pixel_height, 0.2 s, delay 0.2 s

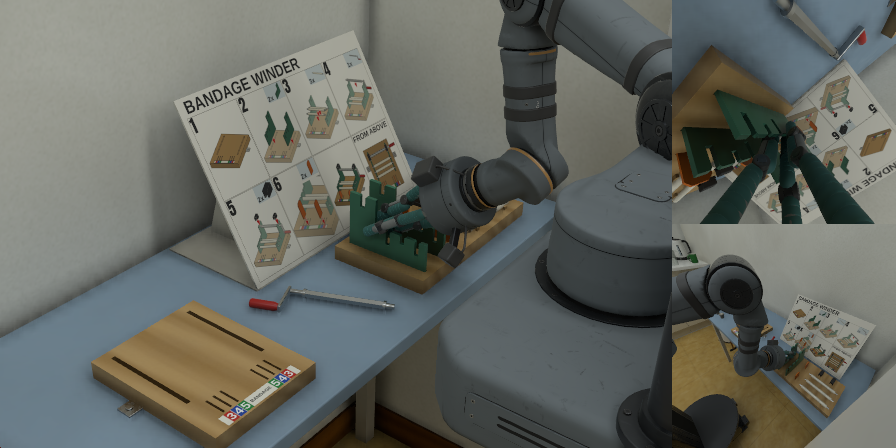R 63 700 1227, -65 58 50, -61 0 -79, 12. Base. Camera 766, 0 49 87, 100 0 0

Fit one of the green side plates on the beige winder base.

R376221075500500500488 B500500500
